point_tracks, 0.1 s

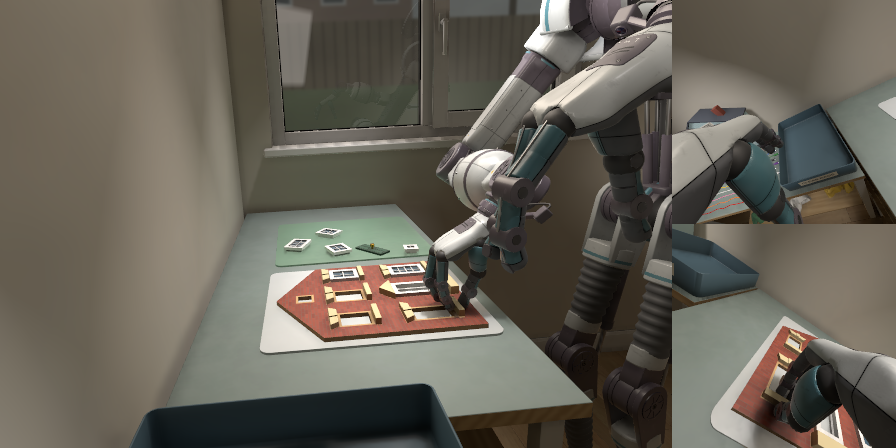R 231 146 882, 0 97 25, -100 2 -8, 9, tips 21 43 153, 30 71 155, 6 72 155. L 204 8 391, 2 97 26, 95 -10 29, 119, tips 21 13 152, 30 -130 154, 6 -130 154. Base. Camera 418, -5 -96 -26
0: (458.2, 238.8, 0.851)
1: (461.5, 297.8, 0.883)
2: (447.0, 298.3, 0.881)
3: (0.021, 0.043, 0.153)
4: (0.030, 0.071, 0.155)
5: (0.006, 0.072, 0.155)
10: (589.0, 86.3, 0.360)
11: (634.0, 223.8, 0.411)
12: (504.0, 241.0, 0.371)
13: (0.021, 0.013, 0.152)
14: (0.030, -0.130, 0.154)
15: (0.006, -0.130, 0.154)
base: (0.000, 0.000, 0.000)

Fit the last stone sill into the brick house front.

0: (458.3, 238.5, 0.851)
1: (461.8, 297.5, 0.883)
2: (446.7, 298.1, 0.881)
3: (0.021, 0.042, 0.153)
4: (0.030, 0.072, 0.155)
5: (0.006, 0.073, 0.155)
10: (589.5, 86.2, 0.360)
11: (634.4, 223.7, 0.410)
12: (504.3, 241.0, 0.370)
